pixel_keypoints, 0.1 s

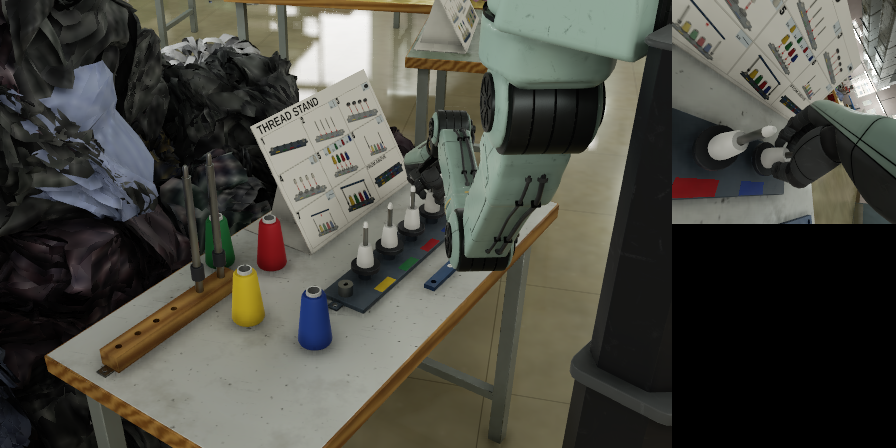R 215 -67 1772, 31 71 64, -50 -45 74, 21, tips 19 35 149, 31 77 150, 8 74 149, -13 52 68. Camera 1695, -1 -86 -51

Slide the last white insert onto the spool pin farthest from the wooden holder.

R582388497601456496588442499t500500500i500500500m500501500
